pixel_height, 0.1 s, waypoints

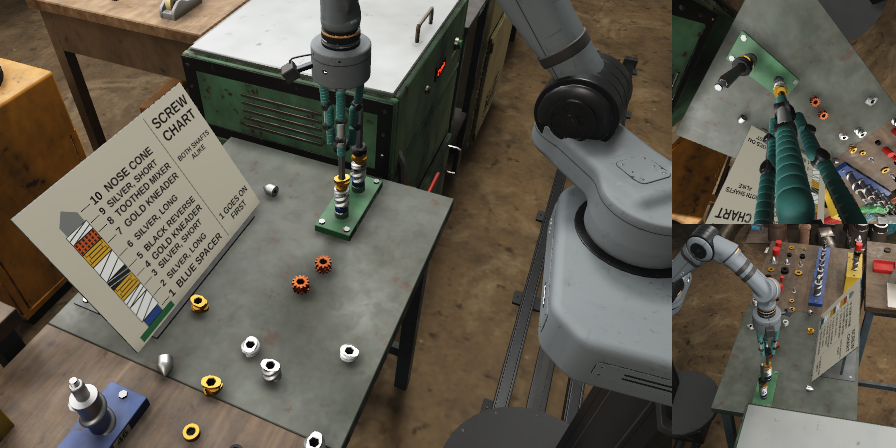R 6 634 863, 1 100 -1, 85 -1 -53, 30. Base. Camera 841, 0 70 71, 100 1 0

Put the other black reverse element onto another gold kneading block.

R341161158501500500496 B500500500
